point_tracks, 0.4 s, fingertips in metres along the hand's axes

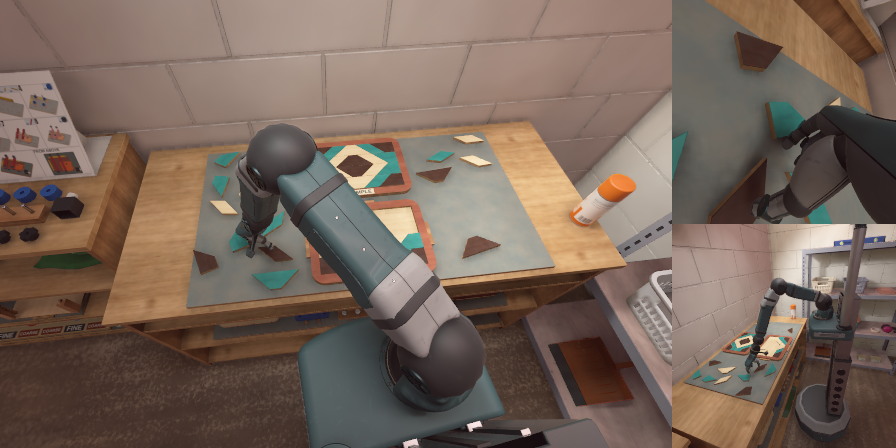R -241 59 982, 27 48 84, -86 -27 43, 46, tips 15 5 125, 16 89 126, 6 43 74. Base. Head -13 57. Camera 906, 0 -54 -84
0: (238.9, 223.4, 0.882)
1: (266.9, 244.8, 0.968)
2: (251.0, 238.5, 0.997)
3 thumb: (0.015, 0.005, 0.125)
4 index: (0.016, 0.089, 0.126)
5 middle: (0.006, 0.043, 0.074)
base: (0.000, 0.000, 0.000)
head: (-0.220, 1.001)

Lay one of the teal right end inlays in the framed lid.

0: (235.6, 227.7, 0.885)
1: (263.1, 249.7, 0.970)
2: (247.6, 243.0, 0.999)
4 index: (0.015, 0.089, 0.126)
